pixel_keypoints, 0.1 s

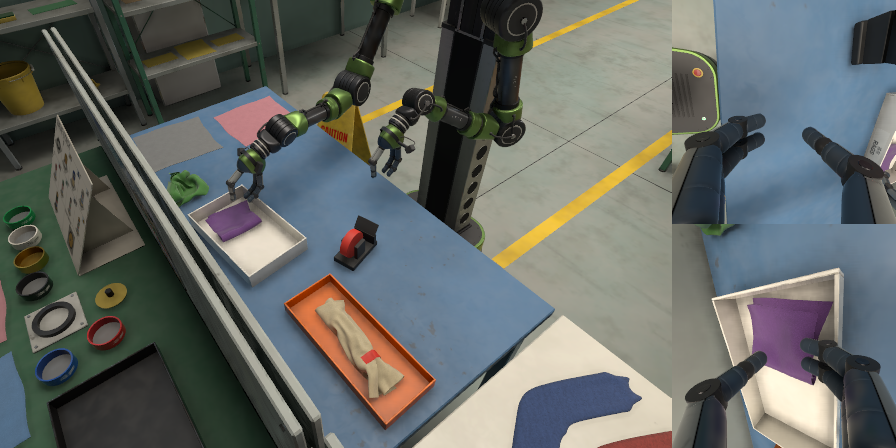R -291 -86 1298, -36 84 41, 68 -6 73, 36, tips 0 -27 146, 12 26 147, -12 26 147. L 141 -164 1319, -21 80 56, -75 23 -62, 40, tips 0 29 146, 12 -28 147, -12 -28 147. Base. Camera 944, -3 -69 -72

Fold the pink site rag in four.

R420391493400444490418444496t500501500i500500500m500500500 L555368500536423498551418502t500500500i500500500m500500500 B500500500
